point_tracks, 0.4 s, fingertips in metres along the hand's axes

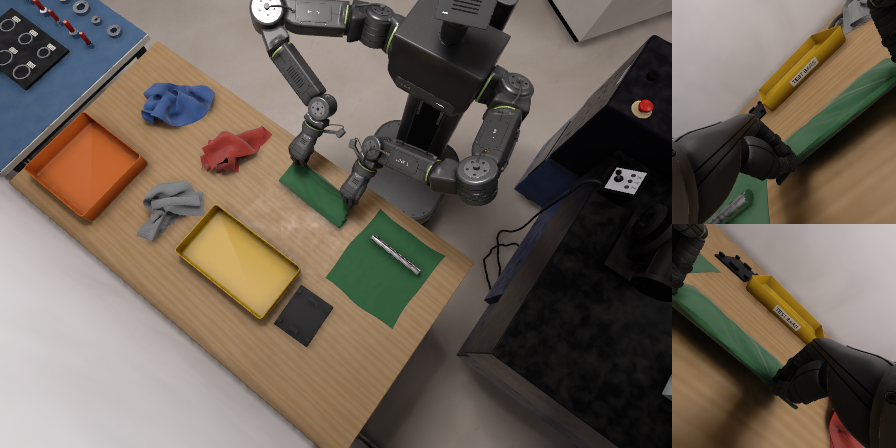R -101 -191 1320, -7 38 92, -62 71 -34, 0, tips 13 35 105, 19 42 106, 2 41 106, -11 38 102, -24 40 92. L 33 -82 1288, -7 38 92, 62 -71 34, 0, tips 13 -34 105, 18 -43 106, 3 -39 106, -11 -38 102, -24 -40 92. Base. Camera 2095, 0 -28 -96
0: (303.1, 141.2, 1.209)
1: (305.0, 160.4, 1.324)
2: (300.9, 164.5, 1.317)
3 thumb: (0.013, 0.035, 0.105)
4 index: (0.019, 0.042, 0.106)
5 middle: (0.002, 0.041, 0.106)
6 ring: (-0.011, 0.038, 0.102)
7 little: (-0.024, 0.040, 0.092)
10: (349.9, 177.6, 1.177)
11: (347.8, 194.0, 1.292)
12: (343.9, 198.4, 1.285)
13 thumb: (0.013, -0.034, 0.105)
14 index: (0.018, -0.043, 0.106)
15 middle: (0.003, -0.039, 0.106)
16 ring: (-0.011, -0.038, 0.102)
17 little: (-0.024, -0.040, 0.092)
base: (0.000, 0.000, 0.000)

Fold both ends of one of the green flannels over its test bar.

0: (306.9, 140.1, 1.228)
1: (308.1, 159.4, 1.342)
2: (304.1, 163.5, 1.335)
3 thumb: (0.018, 0.073, 0.080)
4 index: (0.015, 0.019, 0.093)
5 middle: (0.005, 0.029, 0.098)
7 little: (-0.023, 0.041, 0.092)
10: (353.3, 176.0, 1.195)
11: (350.5, 192.7, 1.309)
12: (346.6, 197.1, 1.302)
13 thumb: (0.019, -0.073, 0.080)
14 index: (0.015, -0.019, 0.093)
15 middle: (0.005, -0.029, 0.099)
16 ring: (-0.011, -0.039, 0.102)
17 little: (-0.024, -0.041, 0.092)
